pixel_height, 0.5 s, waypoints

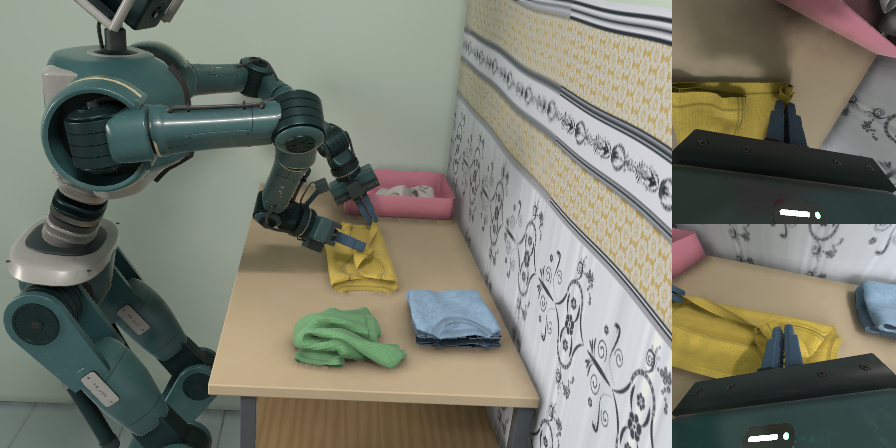R 82 587 1377, 87 43 23, 36 -26 -89, 4. L 122 611 1602, 50 86 1, 86 -50 4, 3. Base. Camera 646, 2 37 93, 100 -6 0

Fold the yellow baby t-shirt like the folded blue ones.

R352245056500500502502 L370218034500500500497 B500500500
